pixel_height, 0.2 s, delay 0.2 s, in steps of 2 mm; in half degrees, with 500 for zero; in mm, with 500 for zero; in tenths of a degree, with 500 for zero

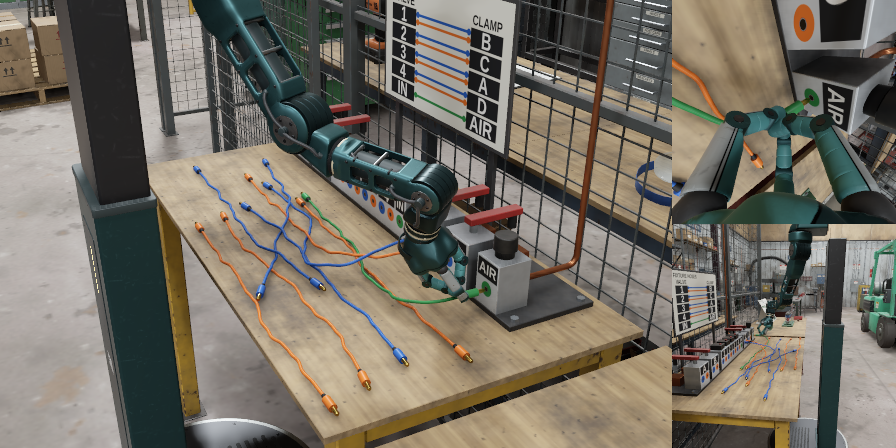R 209 726 1211, 53 83 16, 81 -44 -38, 4, tips 0 -7 151, -10 -6 133, -11 6 151. Base. Camera 1605, -1 44 90, 100 2 0

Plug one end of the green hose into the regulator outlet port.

R464288440500500500501t500520487i501501501m519489487 B500500500
